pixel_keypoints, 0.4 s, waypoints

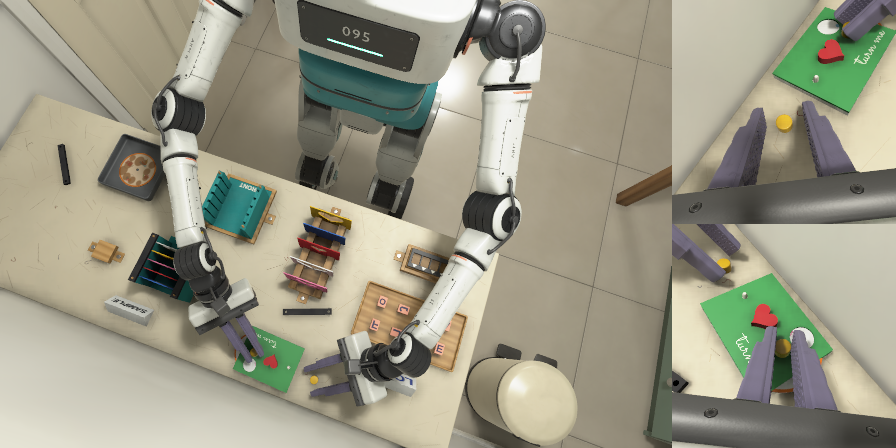R -180 280 917, 33 81 48, -89 44 -14, 17. L -47 337 910, -69 39 61, -30 -92 26, 40. Base. Camera 1789, 0 -27 -96

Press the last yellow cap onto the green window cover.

R395629530424680534415686537 L516717503476724497479738508 B500500500
